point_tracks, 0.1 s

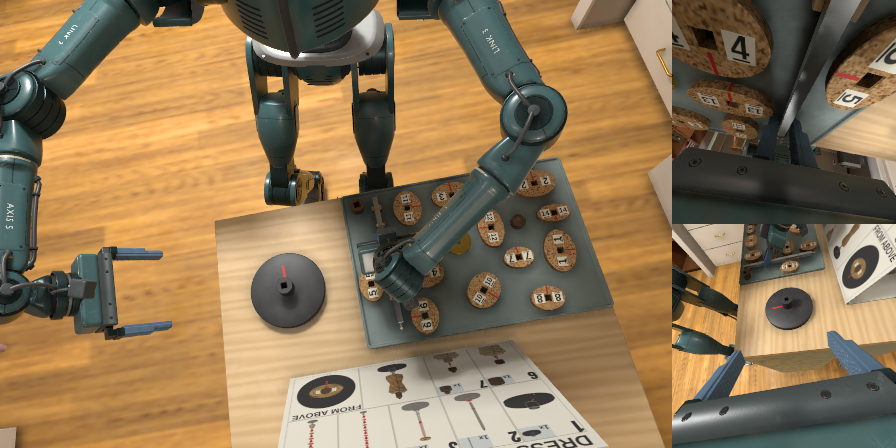R -292 108 750, 74 4 67, 25 91 -34, 110. L 94 29 913, -2 -26 97, -98 18 3, 16. Base. Camera 900, -9 -33 -94
0: (75.3, 293.1, 0.669)
1: (152.6, 252.0, 0.772)
2: (162.2, 327.8, 0.728)
10: (390.5, 257.4, 0.797)
11: (373.3, 239.0, 0.914)
12: (391.3, 235.8, 0.913)
base: (0.000, 0.000, 0.000)

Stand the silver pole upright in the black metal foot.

0: (75.3, 293.1, 0.669)
1: (152.6, 252.1, 0.772)
2: (162.2, 327.8, 0.728)
10: (390.6, 257.1, 0.796)
11: (377.3, 238.2, 0.913)
12: (387.3, 236.3, 0.912)
